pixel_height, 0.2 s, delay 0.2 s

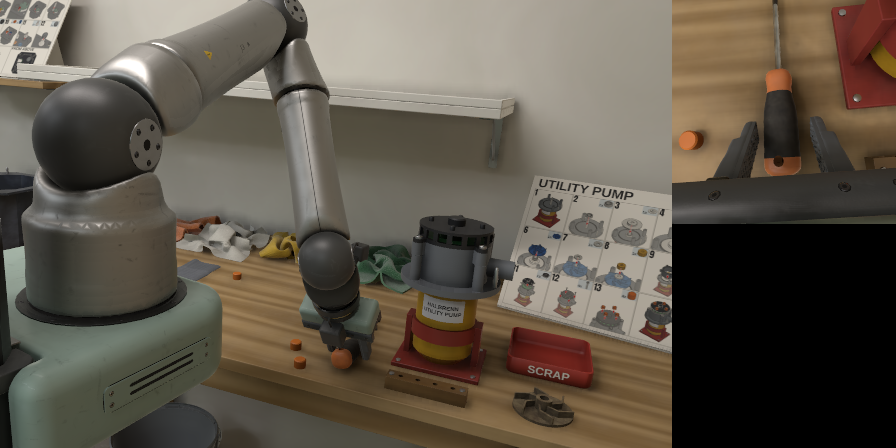R 49 421 839, 21 82 53, 93 0 -36, 48. Base. Camera 448, 2 25 97, 100 -7 0

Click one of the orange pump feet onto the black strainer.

R349333051499501500500 B500500500
